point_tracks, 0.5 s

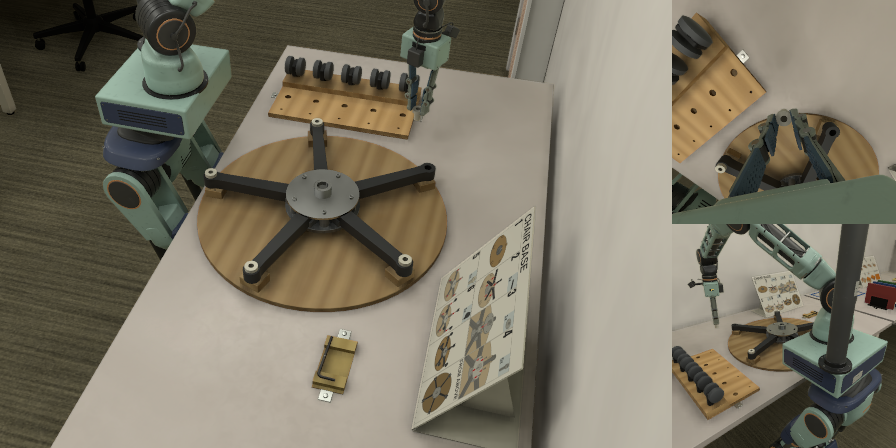R 198 -289 1699, -2 71 70, 79 44 -42, 24. Base. Camera 1116, 1 -71 -70
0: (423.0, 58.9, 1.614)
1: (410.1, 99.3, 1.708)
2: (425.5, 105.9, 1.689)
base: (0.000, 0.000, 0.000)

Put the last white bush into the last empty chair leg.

0: (434.9, 91.7, 1.537)
1: (423.1, 133.3, 1.628)
2: (434.9, 138.6, 1.615)
